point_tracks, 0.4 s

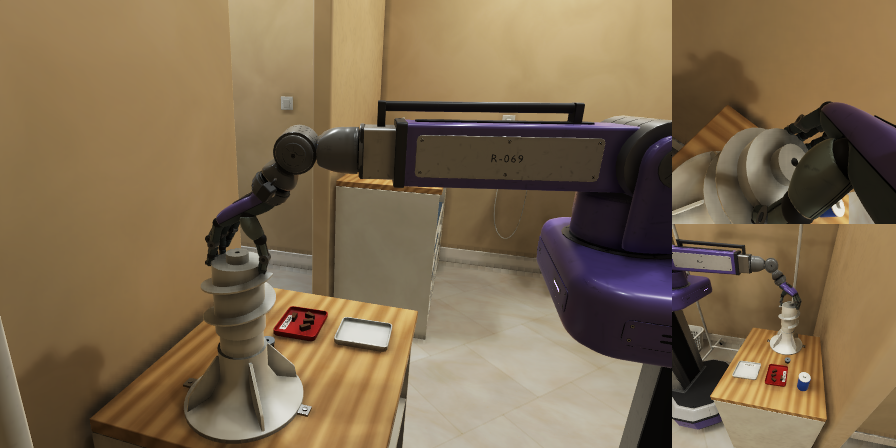R -173 68 737, 0 96 29, -96 -9 28, 84, tips 15 2 123, 22 101 120, 4 101 123, -13 96 119, -28 96 101. Camera 584, 2 -95 -30
0: (232.7, 195.0, 0.703)
1: (263.9, 265.0, 0.723)
2: (211.3, 258.3, 0.752)
3: (0.015, 0.002, 0.123)
4: (0.022, 0.101, 0.120)
5: (0.004, 0.101, 0.123)
6: (-0.013, 0.096, 0.119)
7: (-0.028, 0.096, 0.101)

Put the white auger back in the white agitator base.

0: (233.5, 208.3, 0.709)
1: (260.6, 276.8, 0.731)
2: (215.7, 270.6, 0.756)
3: (0.017, 0.042, 0.116)
4: (0.020, 0.083, 0.124)
5: (0.005, 0.087, 0.124)
6: (-0.012, 0.094, 0.120)
7: (-0.028, 0.096, 0.102)
